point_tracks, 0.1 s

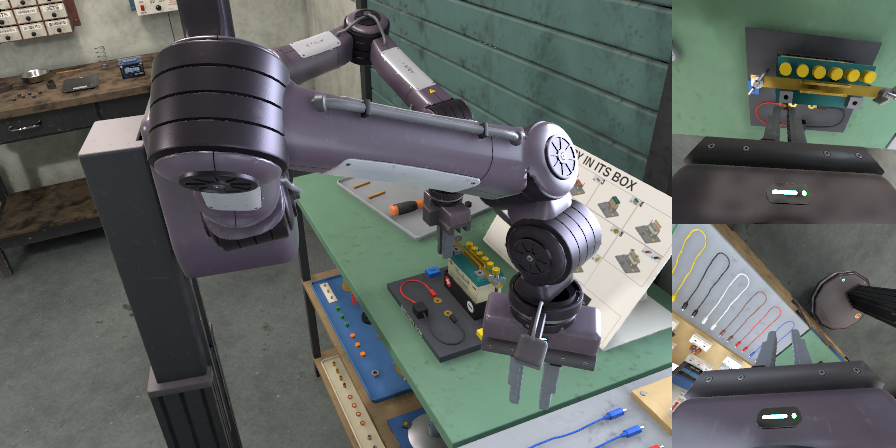R 220 191 648, 8 84 53, -94 -12 33, 21. L 226 54 1187, 8 85 53, 33 47 -81, 9. Base. Camera 814, -8 -85 -52
0: (541.2, 311.1, 0.584)
1: (548.3, 396.0, 0.641)
2: (510.6, 388.3, 0.654)
10: (445.6, 198.7, 1.124)
11: (447.5, 252.7, 1.175)
12: (440.7, 245.6, 1.198)
base: (0.000, 0.000, 0.000)

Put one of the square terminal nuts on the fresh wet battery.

0: (541.0, 310.8, 0.584)
1: (548.1, 395.7, 0.641)
2: (510.4, 388.0, 0.655)
10: (446.8, 199.0, 1.125)
11: (447.7, 251.7, 1.180)
12: (443.0, 246.8, 1.197)
